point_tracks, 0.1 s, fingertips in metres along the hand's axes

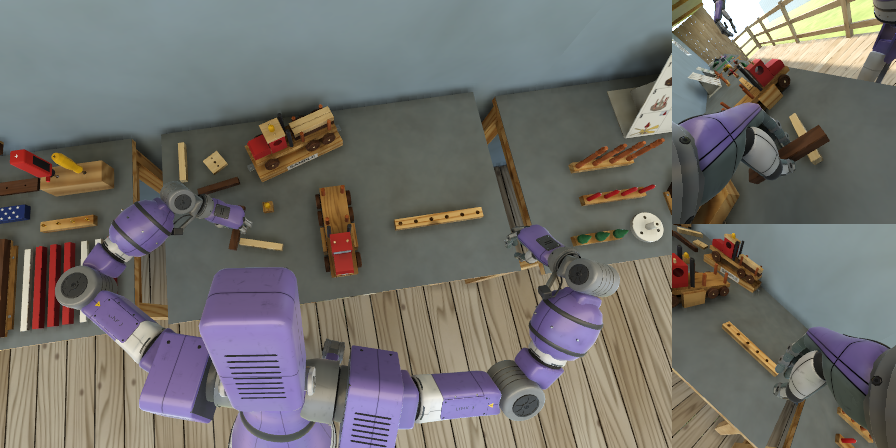R 454 64 956, 1 25 97, -35 -91 23, 15, tips 15 32 125, 24 62 126, 6 61 125, -10 41 66. L -295 10 1128, 0 25 97, -99 -14 4, 16, tips 15 -31 124, 23 -61 125, 6 -61 125, -10 -43 56. Base. Camera 1181, 0 -25 -97
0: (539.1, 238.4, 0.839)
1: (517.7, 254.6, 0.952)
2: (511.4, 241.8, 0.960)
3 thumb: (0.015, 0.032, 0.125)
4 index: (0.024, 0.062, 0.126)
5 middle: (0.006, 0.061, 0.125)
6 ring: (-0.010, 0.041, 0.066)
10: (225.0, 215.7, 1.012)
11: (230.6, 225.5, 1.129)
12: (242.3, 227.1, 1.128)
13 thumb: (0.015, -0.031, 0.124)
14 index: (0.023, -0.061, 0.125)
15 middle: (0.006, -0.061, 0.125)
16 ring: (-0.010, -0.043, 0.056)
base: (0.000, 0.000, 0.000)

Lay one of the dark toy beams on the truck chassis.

0: (539.1, 238.4, 0.839)
1: (517.8, 254.8, 0.951)
2: (511.3, 241.8, 0.960)
5 middle: (0.006, 0.062, 0.125)
10: (223.3, 214.1, 0.997)
11: (231.6, 224.5, 1.113)
12: (238.5, 225.5, 1.113)
13 thumb: (0.018, -0.051, 0.118)
14 index: (0.022, -0.050, 0.122)
15 middle: (0.005, -0.052, 0.120)
